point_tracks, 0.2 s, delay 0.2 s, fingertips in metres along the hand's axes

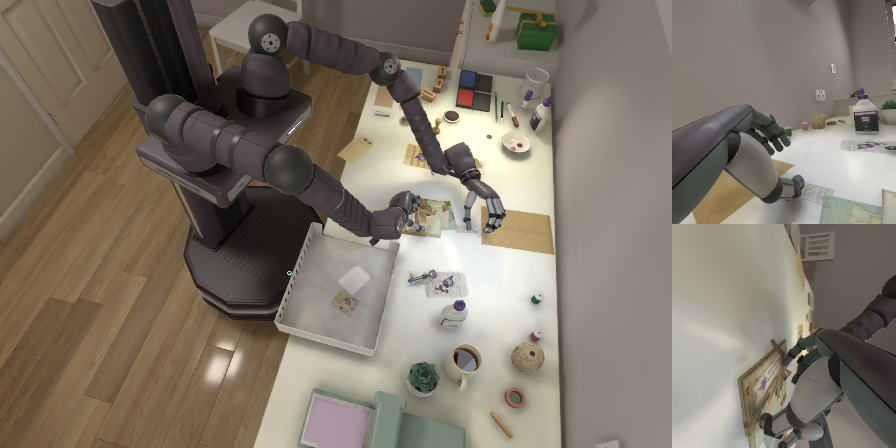R 251 -25 1348, 69 24 68, -25 -81 53, 51, tips 15 -4 139, 15 88 141, 7 35 80, -9 32 70, -22 32 62. L 433 10 1317, -8 99 6, -57 -10 81, 47, tips 17 -12 139, 21 -75 141, 4 -75 141, -12 -75 136, -28 -77 121. Camera 1131, 0 -55 -83
0: (392.1, 205.0, 1.266)
1: (419.2, 224.3, 1.329)
2: (411.3, 206.3, 1.367)
3 thumb: (0.015, -0.004, 0.139)
4 index: (0.015, 0.088, 0.141)
5 middle: (0.007, 0.035, 0.080)
6 ring: (-0.009, 0.032, 0.070)
7 little: (-0.022, 0.032, 0.062)
10: (480.6, 187.0, 1.309)
11: (467.6, 225.1, 1.344)
12: (486.1, 227.4, 1.289)
13 thumb: (0.017, -0.012, 0.139)
14 index: (0.021, -0.075, 0.141)
15 middle: (0.004, -0.075, 0.141)
16 ring: (-0.012, -0.075, 0.136)
17 little: (-0.028, -0.077, 0.121)

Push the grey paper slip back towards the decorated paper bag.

0: (391.8, 207.6, 1.275)
1: (418.8, 226.4, 1.338)
2: (410.7, 208.4, 1.376)
4 index: (0.015, 0.088, 0.140)
10: (480.0, 192.1, 1.302)
11: (466.0, 230.2, 1.339)
12: (486.5, 233.0, 1.279)
13 thumb: (0.013, -0.006, 0.139)
